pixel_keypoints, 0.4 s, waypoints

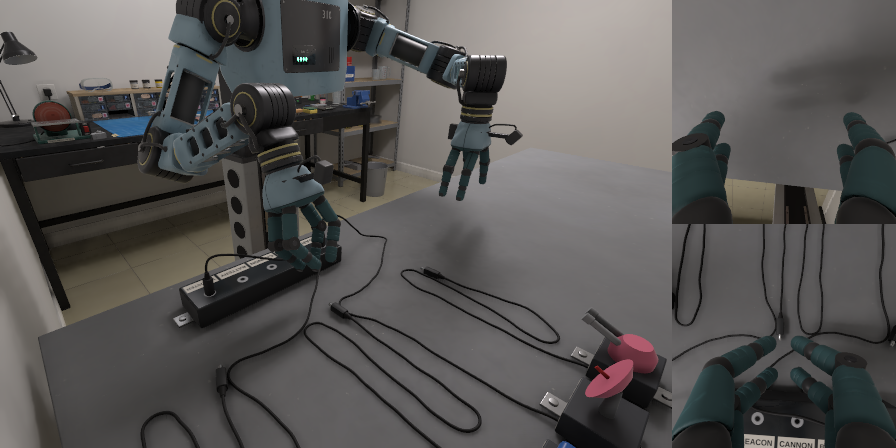R -32 49 516, 30 94 13, -69 32 -65, 13, tips 19 -15 131, 19 14 131, -19 14 131, -19 -14 131. L 278 -86 768, -1 90 44, -63 33 -70, 112, tips 19 66 131, 19 -66 131, -19 -66 131, -19 66 131. Base. Camera 349, 1 -90 -43

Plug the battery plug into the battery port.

R511496399519603473501620468t500499500i500501500m500501500r500500500 L636356500 B500500500
